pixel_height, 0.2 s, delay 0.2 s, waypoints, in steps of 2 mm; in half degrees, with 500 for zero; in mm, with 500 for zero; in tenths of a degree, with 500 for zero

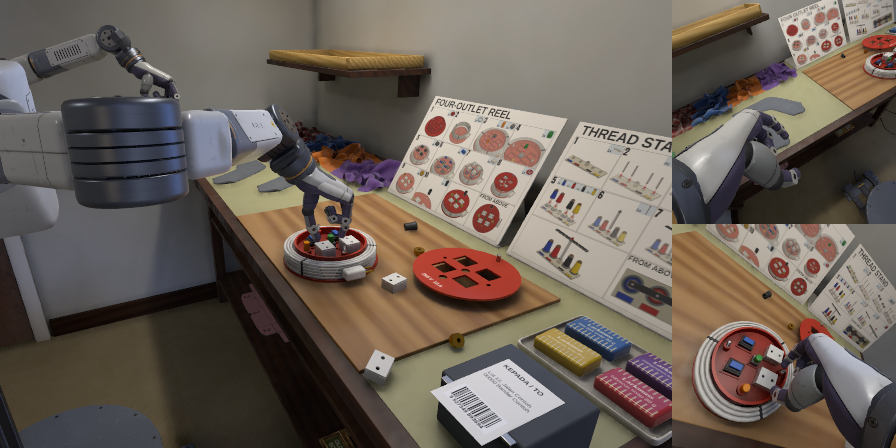R -12 339 754, 0 100 0, 93 0 36, 19, tips 15 23 124, 15 71 125, 6 44 71, -10 39 62, -21 39 57. L -481 195 1263, 10 93 -36, -95 -2 -32, 27, tips 15 -14 124, 21 -77 125, 6 -34 76, -9 -32 67, -20 -34 61. Base. Camera 1225, 0 39 92, 100 0 0

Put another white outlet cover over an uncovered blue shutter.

R342235445500536500499t500500500i500500500m500500504r500500504l500500502 L162109515500500500501t499500500i500500500m500500500r500501501l501500501 B499500500
